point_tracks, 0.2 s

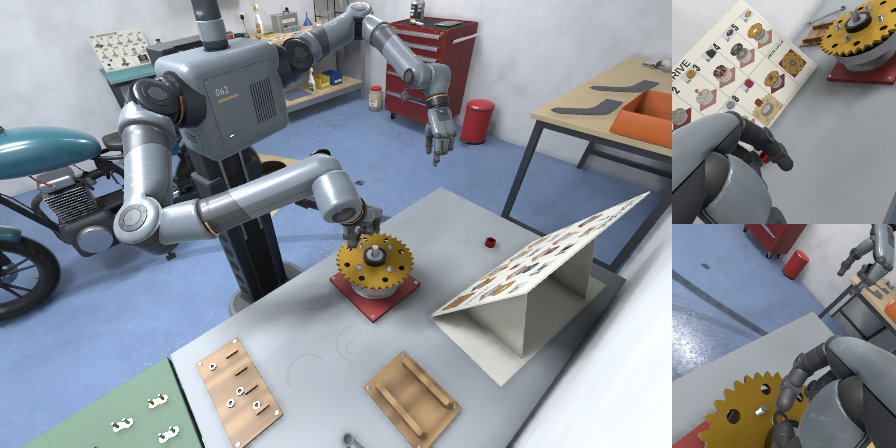R 56 37 745, 6 76 65, 54 -57 62, 2, tips 17 32 107, 25 57 109, 6 45 65, -13 42 58. L 299 -210 952, 6 75 66, -18 -64 75, 36, tips 17 -10 124, 27 -82 125, 6 -44 75, -13 -40 67. Base. Camera 668, -6 -75 -66
0: (358.0, 197.9, 0.667)
1: (356.3, 241.4, 0.738)
2: (360.9, 235.7, 0.752)
3: (0.017, 0.032, 0.107)
4: (0.025, 0.057, 0.109)
5: (0.006, 0.045, 0.065)
6: (-0.013, 0.042, 0.058)
10: (439.3, 115.9, 0.873)
11: (429.3, 150.1, 0.973)
12: (436.8, 158.7, 0.931)
13: (0.017, -0.010, 0.124)
14: (0.027, -0.082, 0.125)
15: (0.006, -0.044, 0.075)
16: (-0.013, -0.040, 0.067)
base: (0.000, 0.000, 0.000)

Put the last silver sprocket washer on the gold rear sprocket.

0: (363.4, 196.5, 0.688)
1: (362.0, 238.7, 0.759)
2: (365.0, 233.5, 0.773)
3: (0.018, 0.036, 0.106)
4: (0.025, 0.053, 0.108)
10: (439.3, 115.8, 0.873)
11: (429.2, 150.1, 0.973)
12: (436.7, 158.7, 0.931)
13: (0.016, -0.010, 0.124)
14: (0.026, -0.082, 0.125)
